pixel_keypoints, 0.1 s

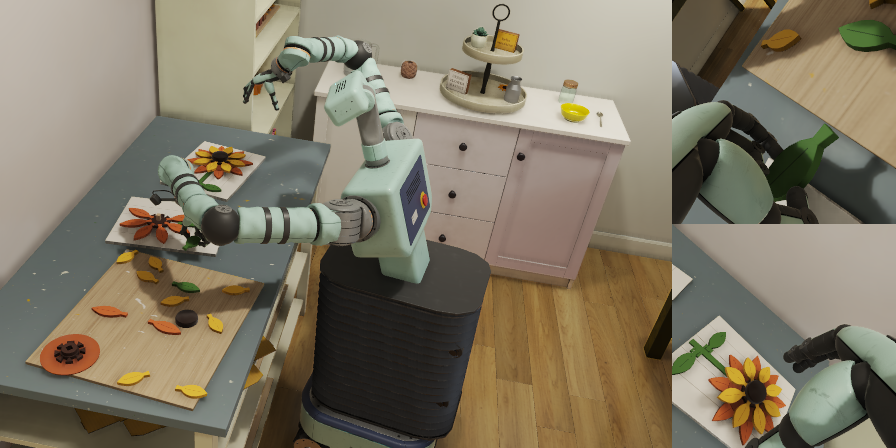R -220 -354 2052, -10 83 56, -94 -26 23, 81, tips 13 -10 103, 18 89 104, 3 90 105. L -382 50 1883, -25 78 57, -86 -45 23, 17, tips 14 -18 90, 14 -59 91, 5 -37 57. Base. Camera 1173, 10 -82 -56

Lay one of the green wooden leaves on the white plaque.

Rt500500500 L367466514358516513367521515t500499499i500503499m500500500 B500500500
